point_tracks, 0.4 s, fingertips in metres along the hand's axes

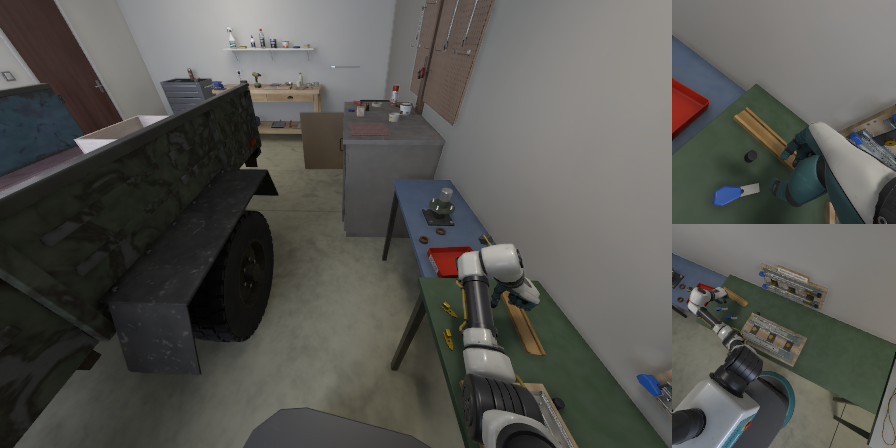R 503 229 670, 0 77 64, 100 2 -3, 17, tips 15 24 125, 15 69 125, 6 43 74, -10 40 66, -21 39 60. Base. Camera 698, 0 -77 -64
0: (525.1, 274.9, 0.593)
1: (496.9, 299.5, 0.670)
2: (509.7, 299.9, 0.669)
3 thumb: (0.015, 0.024, 0.125)
4 index: (0.015, 0.069, 0.125)
5 middle: (0.006, 0.043, 0.074)
6 ring: (-0.010, 0.040, 0.066)
7 little: (-0.021, 0.039, 0.060)
base: (0.000, 0.000, 0.000)

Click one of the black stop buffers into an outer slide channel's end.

0: (525.1, 275.1, 0.592)
1: (496.9, 299.6, 0.670)
2: (509.8, 300.1, 0.668)
4 index: (0.016, 0.070, 0.125)
5 middle: (0.006, 0.044, 0.075)
7 little: (-0.021, 0.040, 0.060)
base: (0.039, -0.008, 0.004)
